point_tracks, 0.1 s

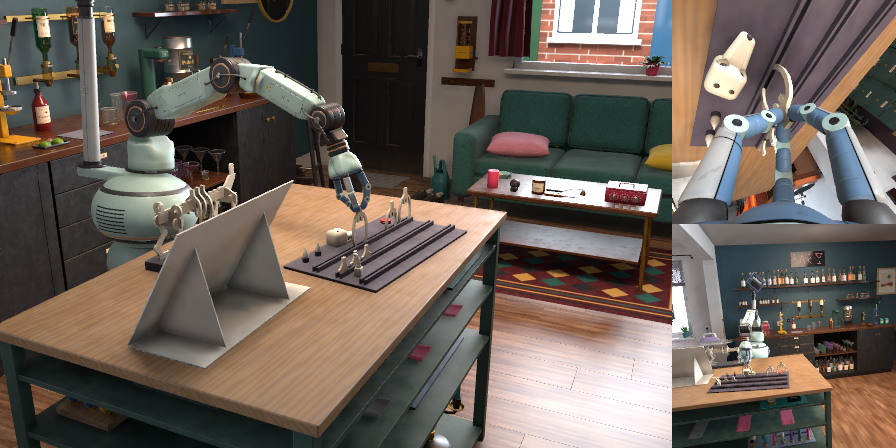R 58 -48 1879, 33 94 9, 76 -20 -62, 9, tips 0 -10 146, 13 6 146, -11 6 147. Base. Camera 683, 0 -95 -32
0: (342.1, 163.2, 1.868)
1: (352.5, 206.5, 1.888)
2: (360.7, 204.2, 1.870)
3: (0.000, -0.010, 0.146)
4: (0.013, 0.006, 0.146)
5: (-0.011, 0.006, 0.147)
base: (0.000, 0.000, 0.000)

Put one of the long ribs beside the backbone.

0: (340.2, 154.0, 1.860)
1: (352.0, 197.1, 1.878)
2: (357.8, 195.4, 1.865)
3: (0.000, -0.009, 0.147)
4: (0.005, 0.006, 0.143)
5: (-0.003, 0.005, 0.143)
